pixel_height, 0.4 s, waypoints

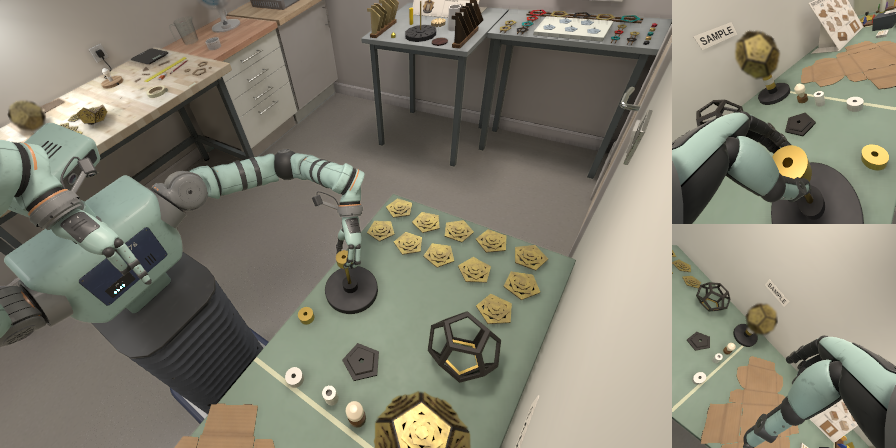R -406 427 354, 0 100 0, 80 0 -60, 61, tips 13 -11 103, 13 89 104, 5 37 62. L -104 771 590, -38 91 -18, -43 -1 90, 36, tips 13 -13 105, 17 -61 105, 3 -63 105. Base. Camera 927, -12 73 68, 99 16 0

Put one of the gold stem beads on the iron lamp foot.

R128266500500500500501t500500500i501500500m500500500 L344265124500500500485t500491499i501505499m500503499 B500500500
